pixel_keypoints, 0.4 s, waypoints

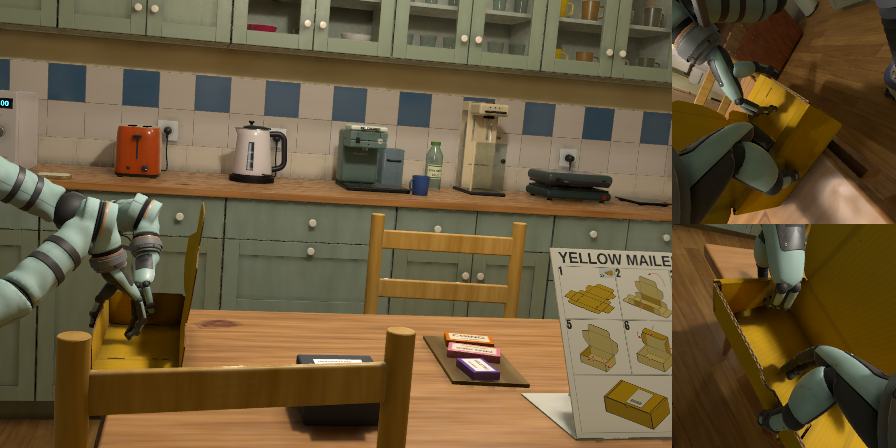R -414 189 1475, -37 93 -1, 82 34 47, 55, tips 13 9 104, 18 76 106, 4 76 105. L -378 175 1615, 11 96 27, -16 -25 96, 3, tips 12 -30 103, 14 -45 102, 3 -46 102. Base. Camera 460, 8 -99 -14

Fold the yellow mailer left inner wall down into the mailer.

R291527503249613505298627511t500488500i500505500m500505500 L303553502313634500312639504t505472486i502513494m501505498 B500500500
